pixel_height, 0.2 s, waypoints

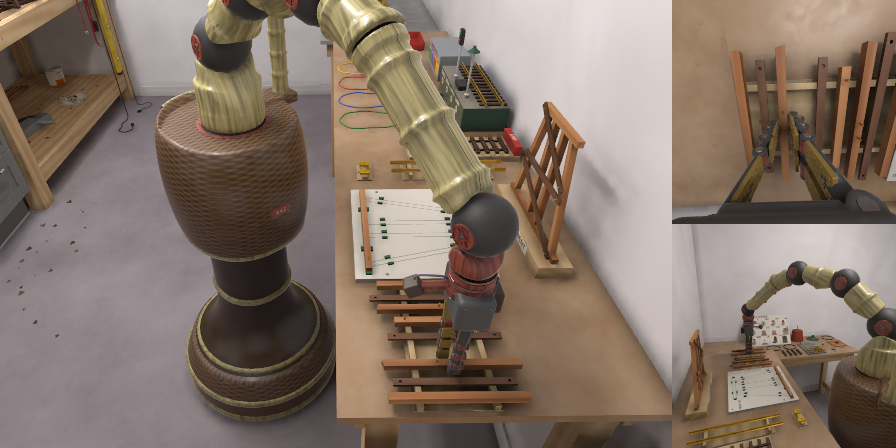R 186 651 464, 1 100 0, -1 0 100, 17. Camera 690, 0 63 78, 100 1 0

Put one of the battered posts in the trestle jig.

R452357039500500500484
